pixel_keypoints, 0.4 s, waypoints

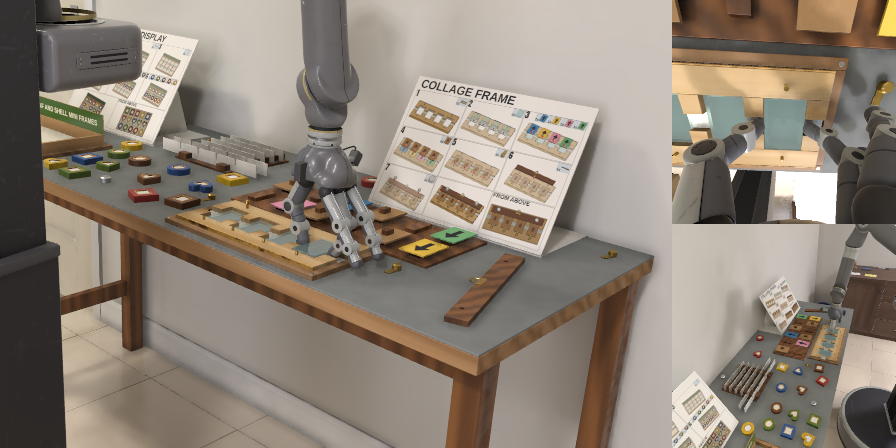R -30 30 1518, -6 95 32, 75 25 -62, 52, tips 0 -39 176, 30 109 168, 0 37 178, -30 113 166. Base. Camera 539, 6 -95 -32

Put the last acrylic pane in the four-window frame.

R486425500466514501498531498t500497500i500505497m500503500r500504497
